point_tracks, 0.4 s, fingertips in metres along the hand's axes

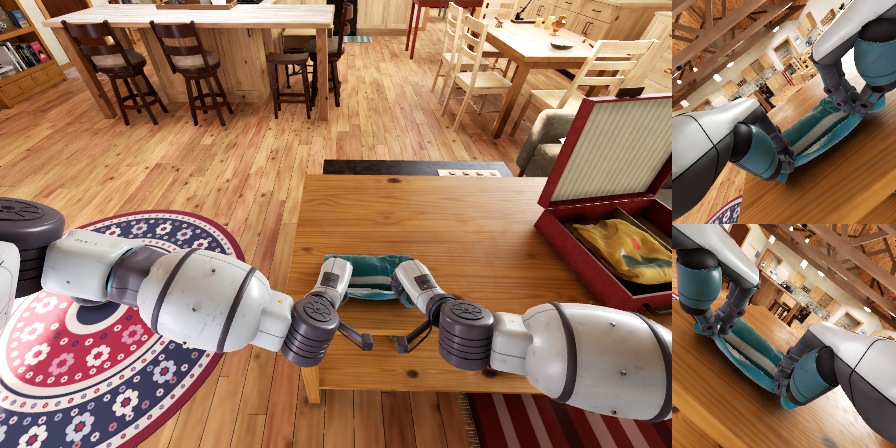R 162 163 713, -3 39 92, -18 -91 38, 0, tips 23 47 153, 32 64 155, 7 61 154. L 8 158 717, 4 38 93, -19 91 -36, 0, tips 23 -44 154, 31 -64 155, 6 -57 152. Base. Head 0 45. Camera 1449, 0 -71 -71
0: (413.6, 278.5, 0.603)
1: (401.0, 292.6, 0.709)
2: (398.9, 284.6, 0.717)
3 thumb: (0.023, 0.047, 0.153)
4 index: (0.032, 0.064, 0.155)
5 middle: (0.007, 0.061, 0.154)
10: (336.4, 276.3, 0.606)
11: (337.4, 290.1, 0.714)
12: (338.9, 282.1, 0.721)
13 thumb: (0.023, -0.044, 0.154)
14 index: (0.031, -0.064, 0.155)
15 middle: (0.006, -0.057, 0.152)
base: (0.000, 0.000, 0.000)
head: (-0.002, 0.785)

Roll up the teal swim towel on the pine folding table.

0: (413.3, 285.4, 0.605)
1: (400.6, 296.3, 0.714)
2: (398.5, 288.3, 0.721)
3 thumb: (0.026, 0.082, 0.137)
4 index: (0.029, 0.042, 0.143)
5 middle: (0.007, 0.050, 0.148)
10: (336.5, 282.7, 0.610)
11: (337.5, 293.7, 0.719)
12: (338.9, 285.7, 0.726)
13 thumb: (0.026, -0.082, 0.137)
14 index: (0.028, -0.037, 0.143)
15 middle: (0.007, -0.052, 0.149)
